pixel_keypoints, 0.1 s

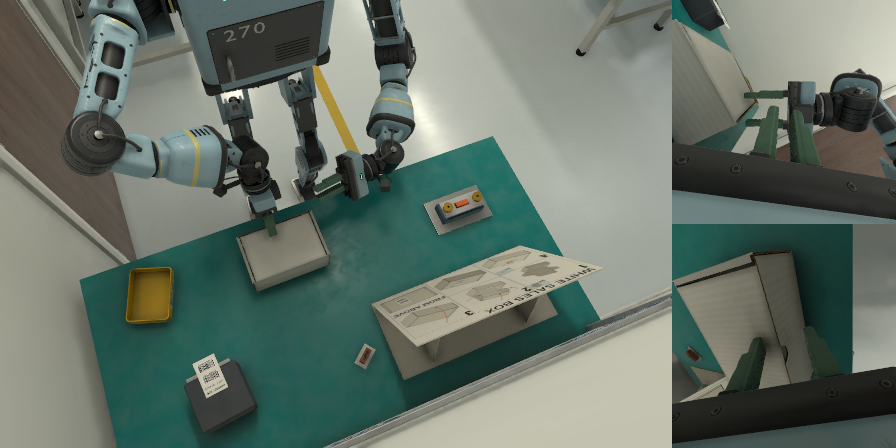R -163 1 1251, 13 71 69, -36 -62 70, 44. L -38 -76 1224, -81 45 -38, -20 -82 -53, 14. Base. Camera 1242, 3 -37 -93

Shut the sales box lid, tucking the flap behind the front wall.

R421443497435509500429488496 L523421500482442500485460500 B500500500
